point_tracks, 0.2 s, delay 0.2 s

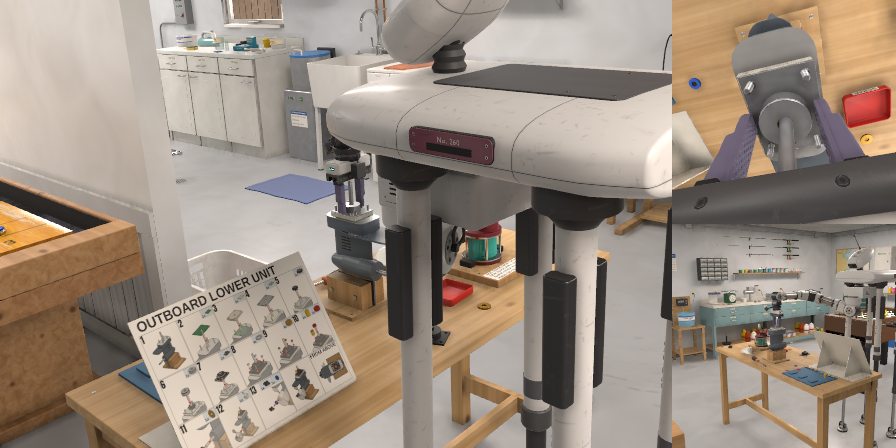R 38 -47 1890, 8 94 33, 71 -29 64, 54. Base. Camera 858, -7 -94 -33
0: (346.7, 157.2, 1.850)
1: (339.7, 208.0, 1.867)
2: (360.3, 200.0, 1.914)
base: (0.000, 0.000, 0.000)

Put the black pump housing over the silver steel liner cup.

0: (346.1, 146.1, 1.840)
1: (336.7, 198.1, 1.851)
2: (361.9, 188.7, 1.909)
